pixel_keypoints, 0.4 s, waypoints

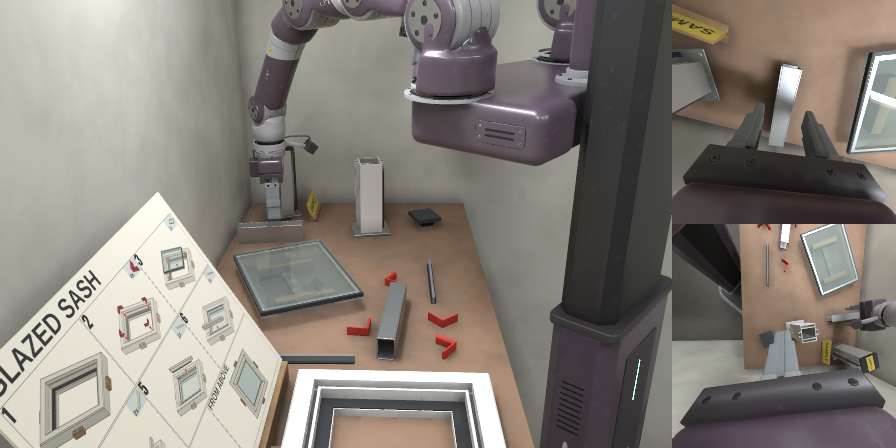R 172 -312 1319, -13 99 4, -98 -12 -17, 0. L -135 -35 1406, 3 92 38, 5 38 -92, 53. Base. Camera 579, -3 -92 -38

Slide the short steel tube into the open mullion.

R589187500 L435428513439514513440494512 B500500500
